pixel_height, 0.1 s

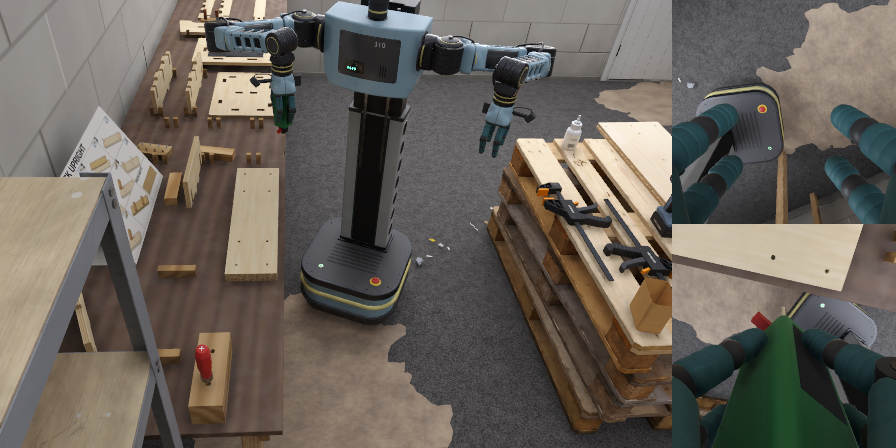R -119 817 1457, 0 100 -1, -28 1 96, 18, tips 19 -17 130, 19 18 130, -19 18 131, -19 -18 130. L 483 825 1349, 0 100 0, -47 0 -88, 54, tips 19 35 131, 19 -35 131, -19 -35 131, -19 35 131. Base. Camera 1105, 3 65 76, 100 -5 0

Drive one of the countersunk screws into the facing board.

R263108289501500501485t498525488i502461474m502461474r502539474 L491144280500500500501t500500500i500500500m500499500r500500500 B500500500
